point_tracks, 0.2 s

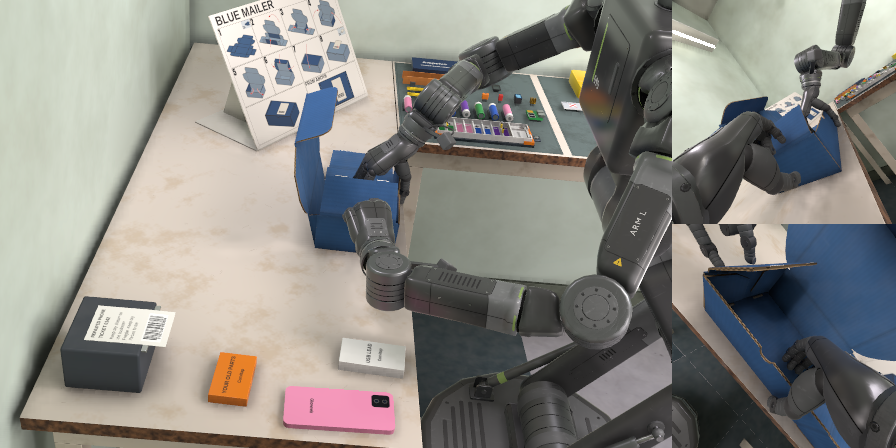R 96 -47 1645, -1 82 57, -96 15 -22, 56, tips 16 13 124, 19 88 124, 4 79 125, -12 79 121, -27 81 109. L 58 8 1460, -17 13 98, 3 99 -13, 33, tips 15 -13 125, 15 -78 125, 6 -44 74, -10 -40 66, -21 -39 59. Base. Camera 1694, 9 -83 -55
0: (385.3, 147.0, 1.576)
1: (400.8, 196.9, 1.653)
2: (364.8, 202.2, 1.636)
3: (0.016, 0.013, 0.124)
4: (0.019, 0.088, 0.124)
5: (0.004, 0.079, 0.125)
6: (-0.012, 0.079, 0.121)
7: (-0.027, 0.081, 0.109)
10: (383.2, 218.7, 1.342)
11: (368.1, 242.5, 1.456)
12: (367.2, 213.0, 1.463)
13: (0.015, -0.013, 0.125)
14: (0.015, -0.078, 0.125)
15: (0.006, -0.044, 0.074)
16: (-0.010, -0.040, 0.066)
17: (-0.021, -0.039, 0.059)
base: (0.000, 0.000, 0.000)

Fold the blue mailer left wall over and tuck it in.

0: (384.5, 154.5, 1.584)
1: (402.7, 202.2, 1.661)
2: (367.6, 209.3, 1.647)
3: (0.015, 0.014, 0.124)
4: (0.021, 0.086, 0.125)
5: (0.004, 0.080, 0.125)
10: (379.6, 209.0, 1.357)
11: (367.5, 241.3, 1.465)
12: (366.6, 212.2, 1.479)
14: (0.015, -0.081, 0.125)
